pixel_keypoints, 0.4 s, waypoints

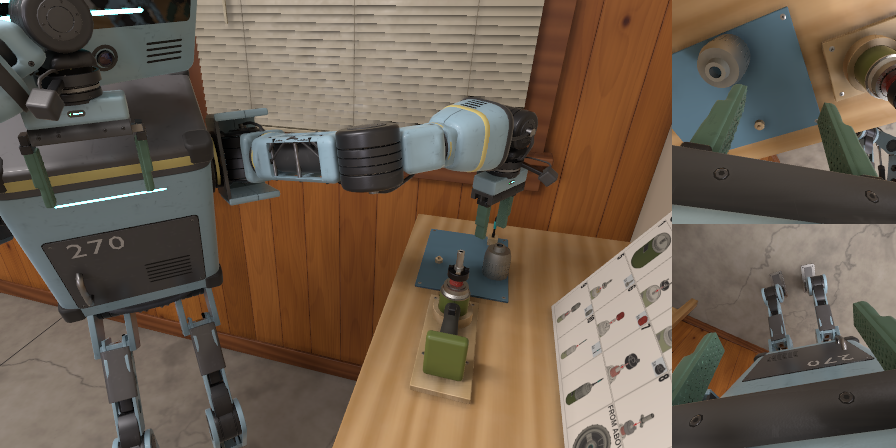R -314 -47 601, 1 88 48, -92 20 -35, 110. L 317 5 918, 0 88 48, -78 30 -55, 61. Base. Camera 615, -1 -88 -48

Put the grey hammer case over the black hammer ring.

R239311500 L674436580656523567673499583 B500500500
